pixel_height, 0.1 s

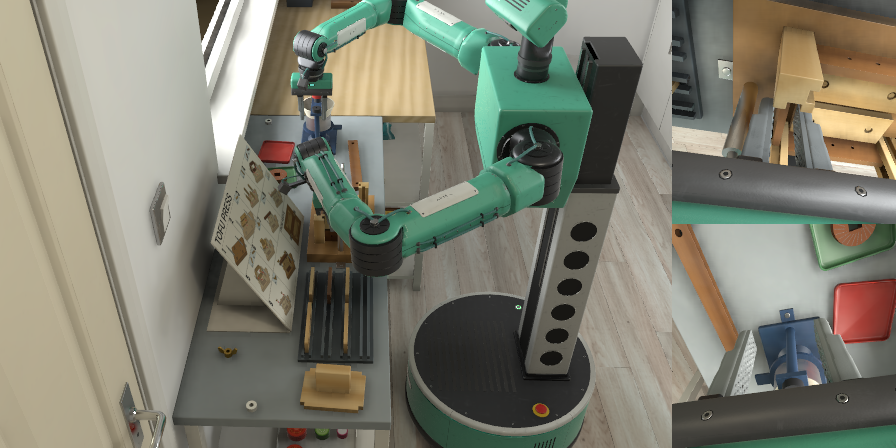R -75 1039 1788, 0 100 0, -100 0 4, 50. L -17 1134 1419, 21 98 0, 3 -1 100, 18. Base. Camera 1219, -1 63 78, 100 1 0

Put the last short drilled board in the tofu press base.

R312114180 L333204143500499500500 B500500500
